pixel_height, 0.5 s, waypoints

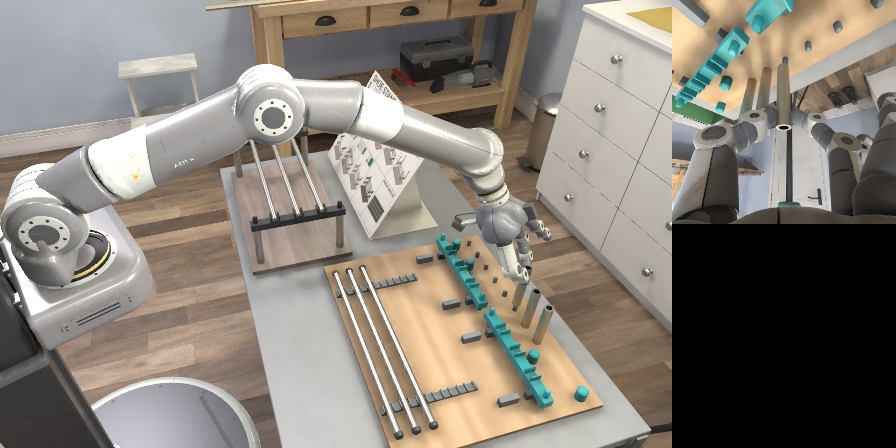R 376 765 757, 45 87 -21, 42 0 91, 13, tips 0 -20 175, 30 113 166, 0 16 177, -30 109 170. Base. Camera 900, -1 64 76, 100 1 0

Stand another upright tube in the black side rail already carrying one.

R489233199500500500487t500511496i500484509m500482492r500496502 B500500500
